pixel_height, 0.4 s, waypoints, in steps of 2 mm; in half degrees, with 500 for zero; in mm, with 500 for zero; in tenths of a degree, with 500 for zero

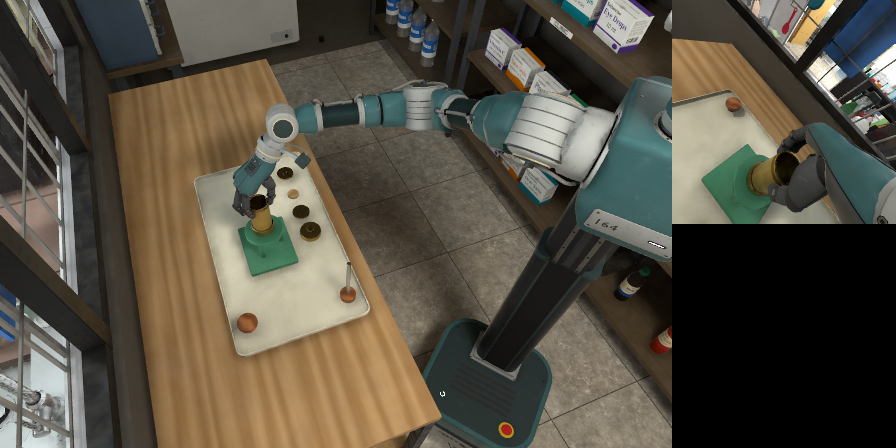R -194 891 710, 1 100 -1, -78 1 -63, 42, tips 15 17 124, 24 72 125, 6 75 126, -9 40 60, -21 40 54. Base. Camera 1861, -1 81 59, 100 1 0

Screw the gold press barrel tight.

R258205485501591500485t502529492i498485496m500483495r500501498l500501498 B500500500
